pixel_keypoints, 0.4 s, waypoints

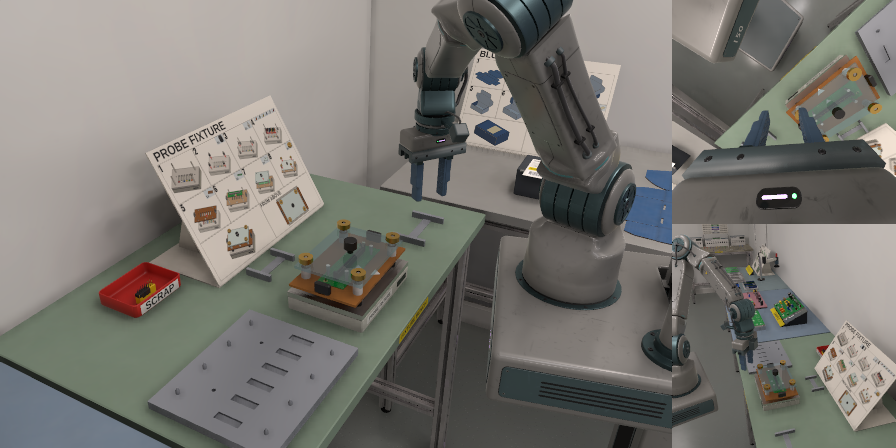R 170 -60 1134, 1 87 49, -91 21 -35, 42. Base. Camera 725, 0 -88 -48

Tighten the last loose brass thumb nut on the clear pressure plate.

R605345483615435483586444483 B500500500
